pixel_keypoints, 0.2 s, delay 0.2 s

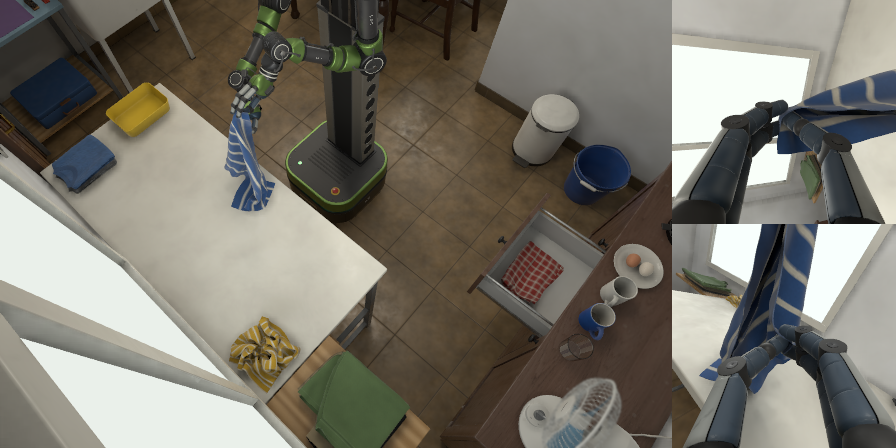R -350 -337 1707, -16 87 -48, -87 -35 -35, 0, tips 0 -4 145, 12 3 147, -12 3 147. L -312 -355 1452, -63 77 -11, 16 27 95, 0, tips 0 6 146, 12 -4 148, -12 -1 146. Base. Camera 1827, -3 -42 -91

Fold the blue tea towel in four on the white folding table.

R403306484397346489390339484t500527483i500478488m500477488 L428290495403332493402327493t500472483i500524486m500520489 B500500500
